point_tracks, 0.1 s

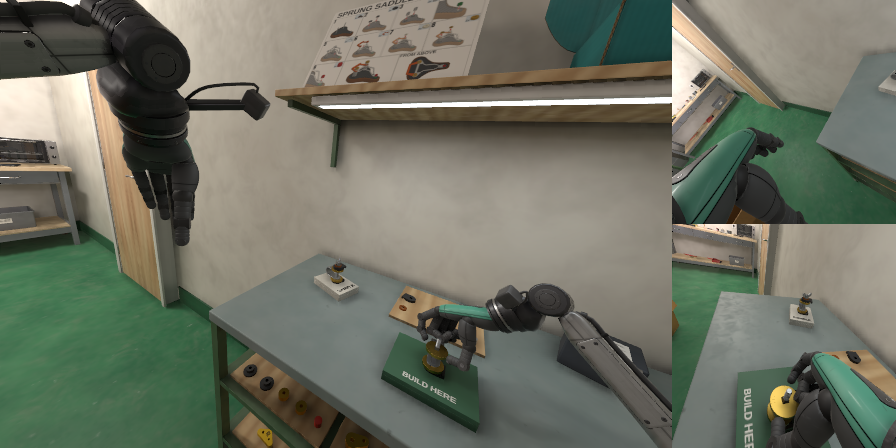R 201 261 456, -46 88 6, -46 -30 84, 30, tips 16 16 107, 16 78 108, 6 43 73, -10 40 64, -22 40 56. L -229 0 337, -10 96 27, 51 29 -81, 96, tips 15 12 123, 21 -106 124, 4 -106 125, -13 -107 122, -28 -104 102. Base. Camera 1280, 10 -96 -27
0: (462.9, 300.2, 0.448)
1: (444.3, 361.2, 0.435)
2: (423.9, 342.0, 0.477)
3: (0.016, 0.016, 0.107)
4: (0.016, 0.078, 0.108)
5: (0.006, 0.043, 0.073)
6: (-0.010, 0.040, 0.064)
7: (-0.022, 0.040, 0.056)
10: (175.4, 138.5, 0.305)
11: (181.0, 235.6, 0.290)
12: (184.0, 213.2, 0.384)
13: (0.015, 0.012, 0.123)
14: (0.021, -0.106, 0.124)
15: (0.004, -0.106, 0.125)
16: (-0.013, -0.107, 0.122)
17: (-0.028, -0.104, 0.102)
base: (0.000, 0.000, 0.000)

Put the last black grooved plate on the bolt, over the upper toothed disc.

0: (462.9, 300.2, 0.448)
1: (444.4, 361.2, 0.435)
2: (423.9, 342.0, 0.477)
5: (0.006, 0.044, 0.075)
6: (-0.010, 0.040, 0.066)
7: (-0.022, 0.040, 0.059)
